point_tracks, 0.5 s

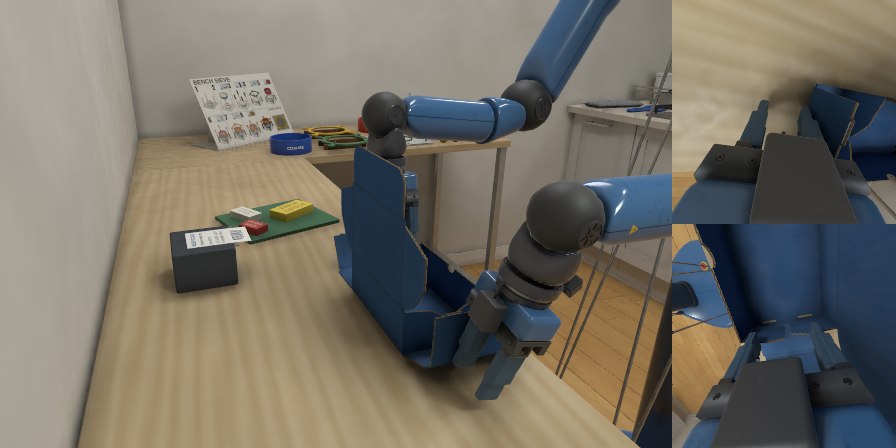R 95 33 903, 6 97 23, -95 13 -29, 73. L 174 184 625, -29 86 42, -31 -50 81, 44. Base. Camera 432, -1 -94 -35
0: (385.7, 174.8, 0.875)
1: (412.1, 238.0, 0.916)
2: (364.2, 245.5, 0.889)
10: (519.5, 294.3, 0.575)
11: (462.7, 353.8, 0.651)
12: (490.7, 392.1, 0.600)
base: (0.000, 0.000, 0.000)

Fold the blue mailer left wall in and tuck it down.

0: (384.7, 181.5, 0.879)
1: (412.3, 243.6, 0.921)
2: (364.2, 252.1, 0.894)
10: (539.5, 279.8, 0.587)
11: (449.1, 297.2, 0.671)
12: (467.0, 344.0, 0.641)
base: (0.000, 0.000, -0.001)
